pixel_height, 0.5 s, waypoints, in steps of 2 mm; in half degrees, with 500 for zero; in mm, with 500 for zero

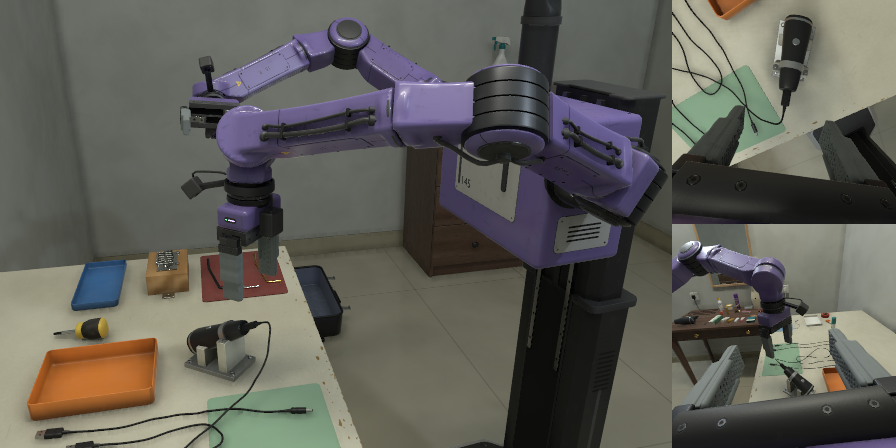R -213 226 1040, 23 7 -97, -97 -11 -23, 94. L -125 395 778, -4 100 -1, 43 2 90, 83. Camera 1386, 0 37 93, 100 0 0

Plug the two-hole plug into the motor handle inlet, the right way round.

R215126580 L257260511511500521511
